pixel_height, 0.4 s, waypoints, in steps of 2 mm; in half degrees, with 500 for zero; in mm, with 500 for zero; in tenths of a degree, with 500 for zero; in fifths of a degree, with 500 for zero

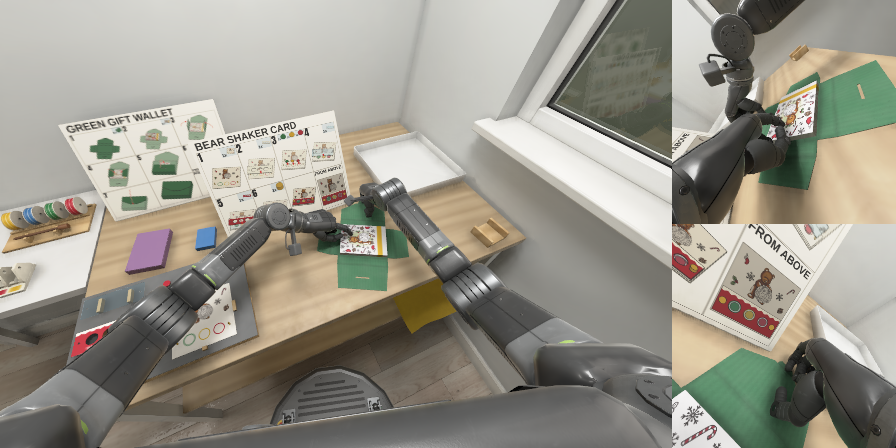R 102 630 583, -2 99 11, -20 -11 97, 14, tips 17 26 106, 17 68 108, 6 44 74, -10 40 66, -21 39 59. L -15 625 442, 23 97 10, -89 25 -39, 0, tips 32 -78 95, 29 -110 121, 5 -40 64, -10 -37 58, -22 -37 54. Base. Head -7 50. Camera 1429, 0 78 63, 100 0 0

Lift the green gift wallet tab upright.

R364203399480501496499t500499501i500499499m500499499r500500499l500500500 L329241397498500504500t500500500i499515505m500500500r500500500l500500500 B500500500
